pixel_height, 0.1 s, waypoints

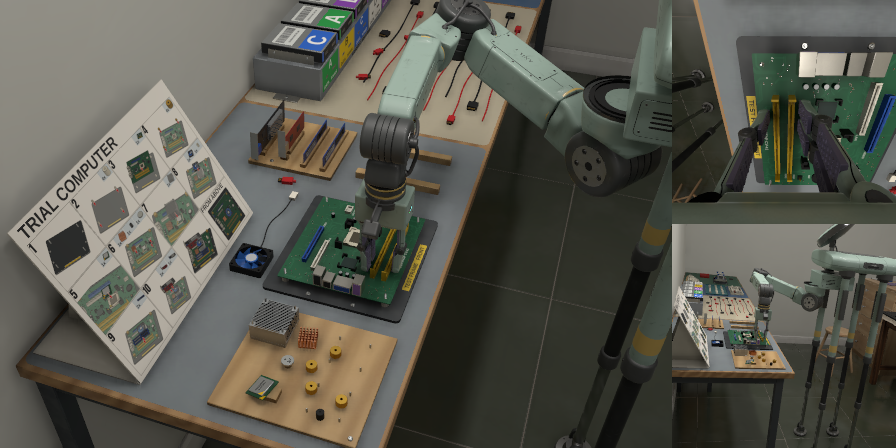R 72 895 944, 0 100 1, -94 0 34, 37. Base. Camera 936, 0 65 76, 100 1 0

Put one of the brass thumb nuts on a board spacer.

R381245072500500500492 B500500500
